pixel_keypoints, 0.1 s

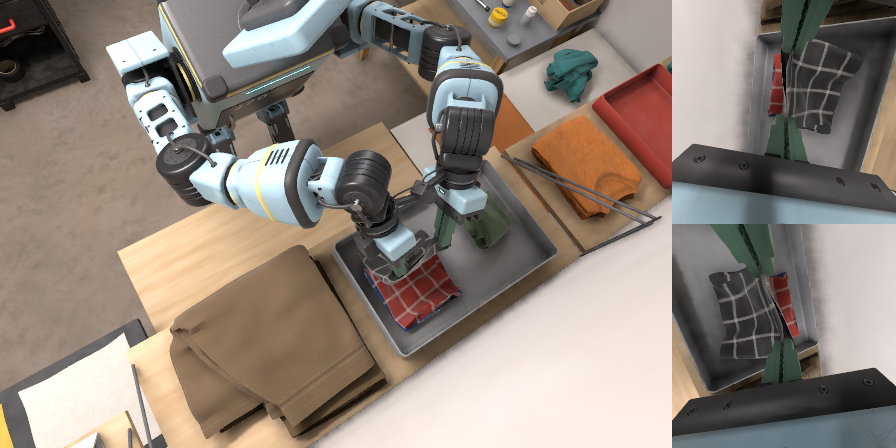R 107 74 766, 33 63 70, 51 51 -69, 2. L 191 25 793, -3 80 60, -43 -55 71, 3. Base. Camera 1988, 10 -35 -93

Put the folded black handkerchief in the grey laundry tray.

R548514509561573506567581510 L621450508606529505611538510
